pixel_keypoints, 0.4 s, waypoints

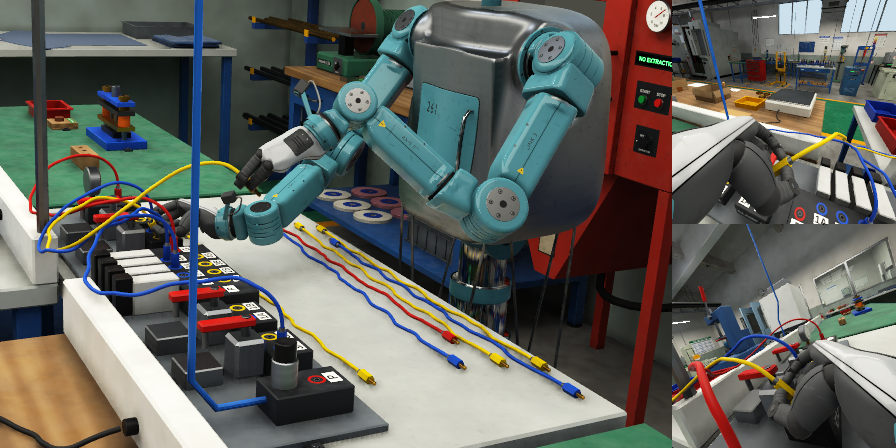R -356 11 1919, -88 39 -27, -44 -47 76, 2, tips 19 35 106, 18 58 107, 6 45 63. L -148 -58 1614, -66 61 44, 38 -23 89, 2, tips 18 -34 106, 19 -57 107, 7 -45 63. Base. Camera 633, 6 -96 -28

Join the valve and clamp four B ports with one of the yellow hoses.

R371475501315514503312508500t501509495i502490496m500500500 L455372500409443499405446501t501491495i501509496m500501501 B500500500
